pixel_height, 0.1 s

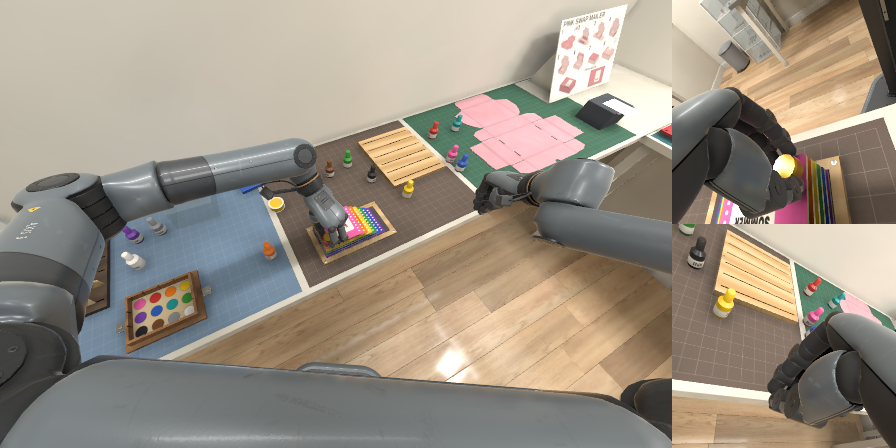R 354 486 377, 0 100 1, -2 -1 100, 0, tips 16 41 123, 24 52 125, 6 50 124, -13 41 61. L -21 558 338, 2 100 -2, -75 3 66, 18, tips 17 -30 123, 25 -66 124, 6 -64 124, -13 -42 57. Base. Head 4 56. Camera 640, 0 83 56, 100 0 0

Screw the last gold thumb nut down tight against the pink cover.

R481206154500500500500t501504499i500498499m500500499r500500499 L327235083499554501485t501489497i500505499m500505498r500501501 B500500500
